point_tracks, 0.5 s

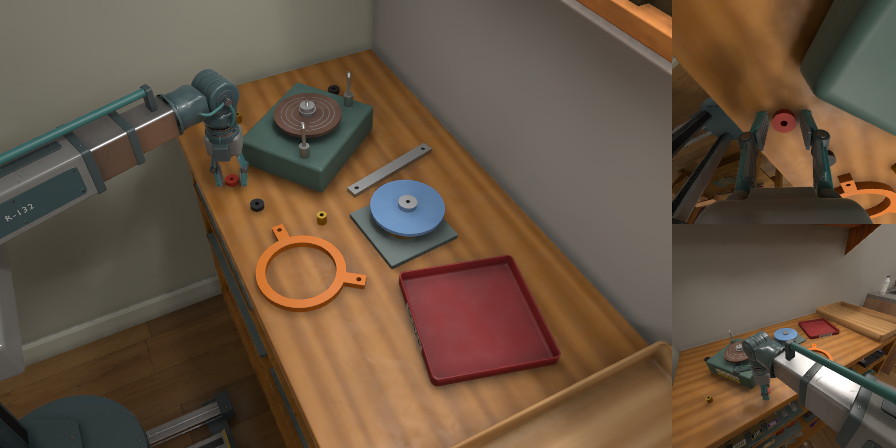R -231 -101 1295, 1 67 75, 100 0 -1, 42. Base. Camera 916, -1 -66 -75
0: (222.4, 135.0, 1.206)
1: (216.6, 177.3, 1.295)
2: (244.4, 177.1, 1.295)
base: (0.000, 0.000, 0.000)

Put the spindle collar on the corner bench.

0: (227.0, 99.5, 1.157)
1: (219.5, 145.9, 1.246)
2: (250.8, 145.8, 1.246)
